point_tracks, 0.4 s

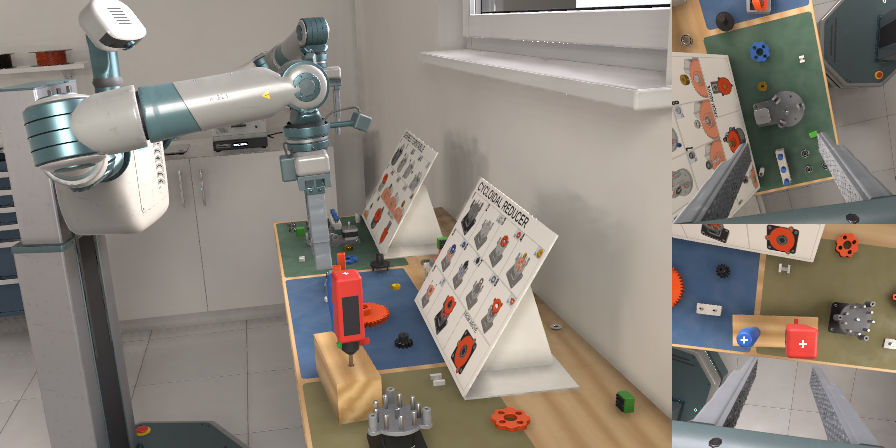R -23 46 1119, 11 96 28, 10 27 -96, 66. L -43 -248 1935, 7 96 28, -100 7 -2, 83. Base. Camera 606, -6 -96 -28
0: (311.3, 177.2, 1.086)
1: (318.0, 244.4, 1.161)
2: (322.5, 261.4, 1.078)
10: (315.7, 85.0, 1.901)
11: (299.6, 131.8, 1.933)
12: (338.2, 129.0, 1.936)
base: (0.000, 0.000, 0.000)

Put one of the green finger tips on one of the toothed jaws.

0: (320.0, 160.3, 1.111)
1: (327.6, 226.8, 1.186)
2: (330.8, 242.5, 1.104)
10: (315.8, 85.1, 1.902)
11: (299.7, 131.8, 1.934)
12: (338.3, 129.0, 1.936)
